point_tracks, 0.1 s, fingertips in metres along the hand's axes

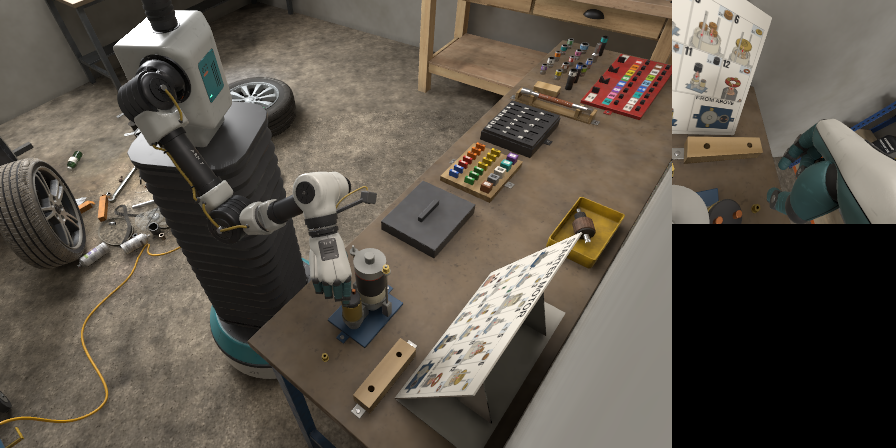R 14 145 913, 11 76 65, 17 63 -76, 12, tips 15 27 125, 15 66 125, 7 43 70, -10 41 63, -22 40 57. Base. Camera 970, -10 -67 -73
0: (335.5, 251.8, 0.836)
1: (340.6, 287.5, 0.926)
2: (343.4, 299.2, 0.901)
3 thumb: (0.015, 0.027, 0.125)
4 index: (0.015, 0.066, 0.125)
5 middle: (0.007, 0.043, 0.070)
6 ring: (-0.010, 0.041, 0.063)
7 little: (-0.022, 0.040, 0.057)
base: (0.000, 0.000, 0.000)

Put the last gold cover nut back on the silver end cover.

0: (322.3, 273.7, 0.856)
1: (328.5, 307.1, 0.945)
2: (335.2, 317.4, 0.922)
3 thumb: (0.015, 0.028, 0.125)
5 middle: (0.007, 0.043, 0.072)
6 ring: (-0.010, 0.041, 0.065)
7 little: (-0.022, 0.040, 0.058)
